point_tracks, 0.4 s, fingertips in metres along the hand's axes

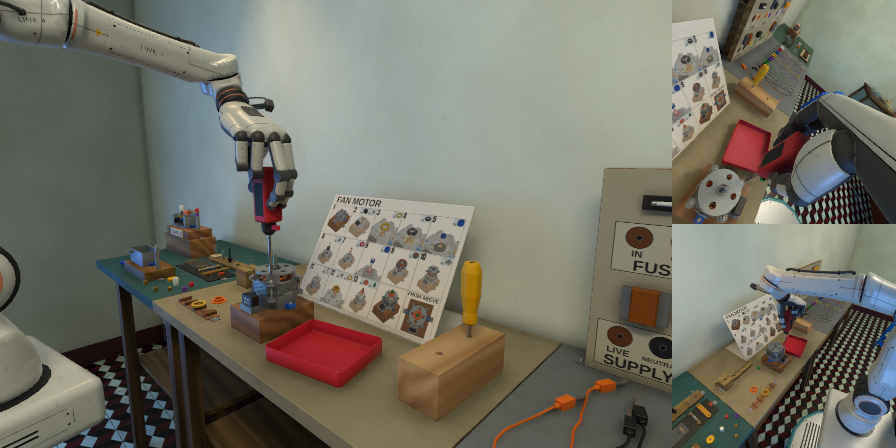R -133 -51 781, 2 99 12, 68 7 -73, 35, tips 20 38 176, 34 94 178, 9 95 178, -15 61 79, -32 60 72. Base. Camera 366, -1 -99 -17
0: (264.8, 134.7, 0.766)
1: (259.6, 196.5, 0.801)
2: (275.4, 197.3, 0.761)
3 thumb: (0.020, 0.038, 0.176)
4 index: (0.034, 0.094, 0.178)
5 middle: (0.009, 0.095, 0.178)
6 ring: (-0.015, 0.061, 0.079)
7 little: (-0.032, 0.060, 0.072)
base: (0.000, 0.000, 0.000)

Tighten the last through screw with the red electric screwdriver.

0: (265.4, 139.9, 0.769)
1: (262.0, 201.3, 0.799)
2: (273.4, 202.3, 0.770)
3 thumb: (0.023, 0.076, 0.162)
4 index: (0.031, 0.075, 0.172)
5 middle: (0.008, 0.075, 0.170)
6 ring: (-0.015, 0.062, 0.079)
7 little: (-0.031, 0.060, 0.073)
